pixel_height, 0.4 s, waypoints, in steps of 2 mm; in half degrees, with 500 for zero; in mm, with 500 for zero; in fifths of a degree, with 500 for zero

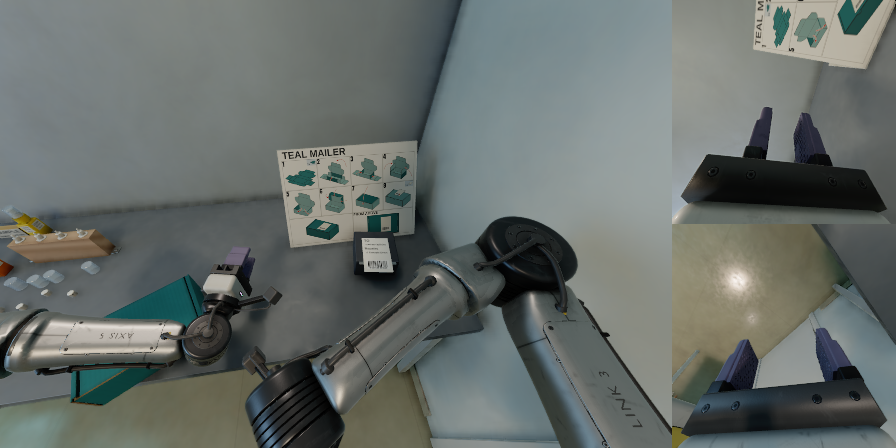R -39 455 13, 0 100 0, 49 0 87, 72. L -210 426 293, 7 1 100, 0 100 -1, 30. Head 0 47. Camera 1354, 0 73 68, 100 0 0

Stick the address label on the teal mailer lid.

R309422450500500500500 L312251457500538500500 E501500
